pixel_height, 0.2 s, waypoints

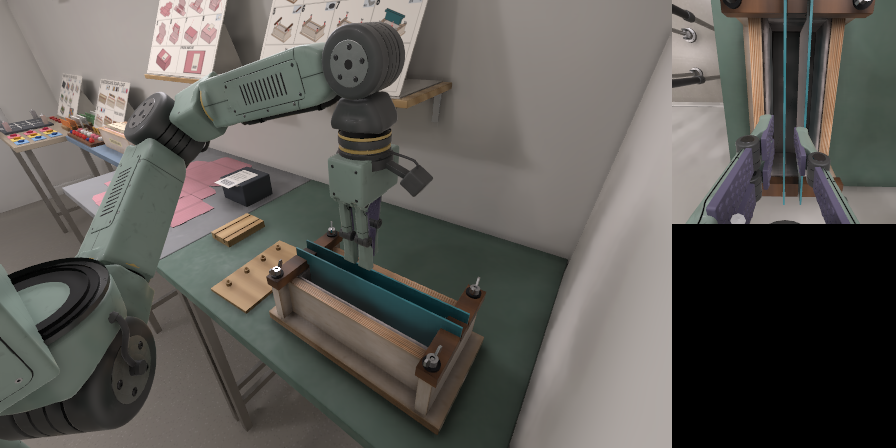R 27 282 369, 0 100 -1, 63 1 78, 20. Base. Camera 478, -3 54 84, 100 5 0

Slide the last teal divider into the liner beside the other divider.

R364237215500500500530 B500500500
